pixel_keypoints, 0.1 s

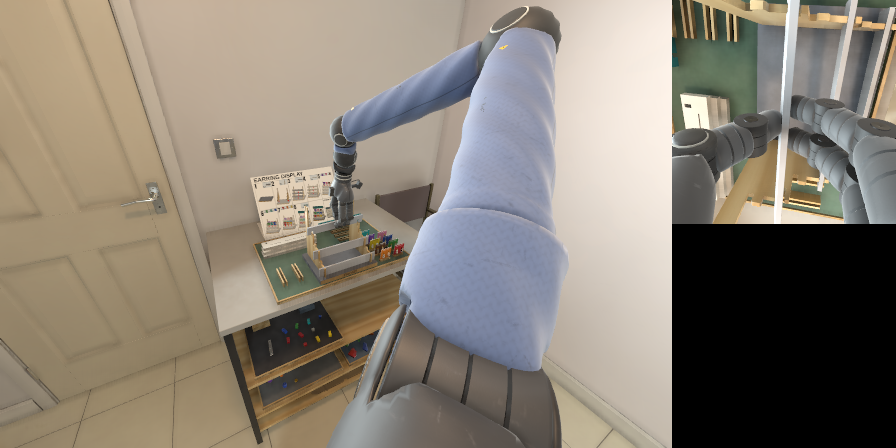R 12 -13 998, -7 80 60, 45 56 -69, 0, tips 0 -11 175, 15 11 177, -15 11 177. Base. Head -62 28. Camera 654, 0 -88 -48

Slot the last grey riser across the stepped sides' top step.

R504456502t500524488i500478489m500478489 B500500500 E500500
